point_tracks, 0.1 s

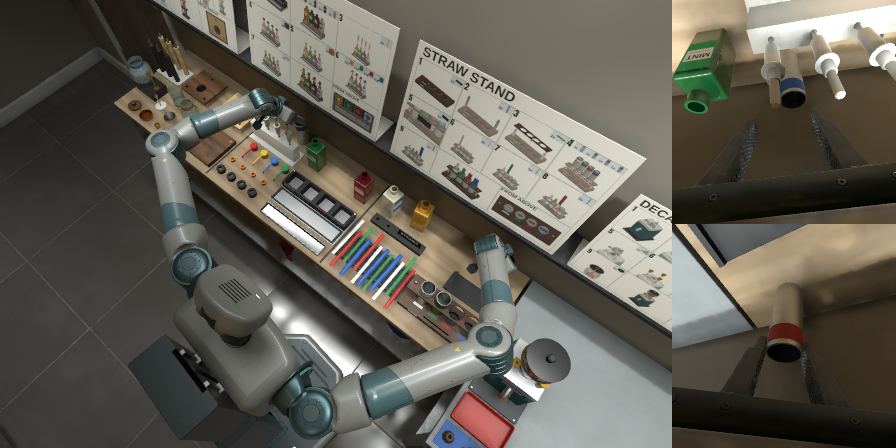R 582 125 1467, 54 20 82, -34 -83 43, 47. L -148 -412 1671, 39 -3 92, -77 -57 30, 74. Base. Camera 1488, -2 -46 -89
0: (499.2, 254.8, 1.369)
1: (512.4, 268.7, 1.452)
2: (502.2, 251.3, 1.482)
10: (280.7, 109.6, 1.561)
11: (287.5, 110.1, 1.686)
12: (305.5, 122.1, 1.657)
base: (0.000, 0.000, 0.000)

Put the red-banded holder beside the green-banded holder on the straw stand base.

0: (499.4, 254.6, 1.367)
1: (511.9, 267.3, 1.453)
2: (503.1, 252.5, 1.477)
10: (280.7, 109.6, 1.561)
11: (287.6, 110.1, 1.686)
12: (305.6, 122.1, 1.657)
